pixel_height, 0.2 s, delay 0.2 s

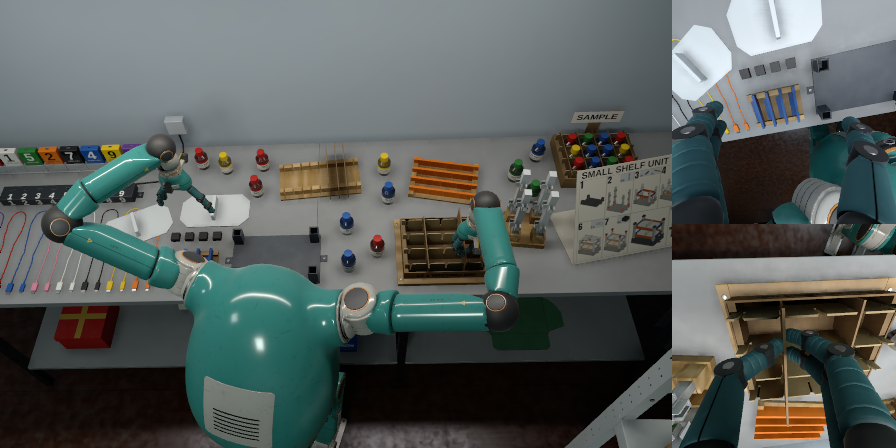R 299 1452 897, -8 100 4, -100 -8 -2, 0, tips 0 -7 145, 12 8 146, -12 7 147. L -492 1303 982, 0 100 0, 96 0 -26, 126, tips 0 75 145, 12 -74 147, -12 -74 147. Base. Camera 1551, -4 82 57, 100 5 0

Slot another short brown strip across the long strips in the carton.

R464252078495500501500t500513494i500491496m500490495 B500500500
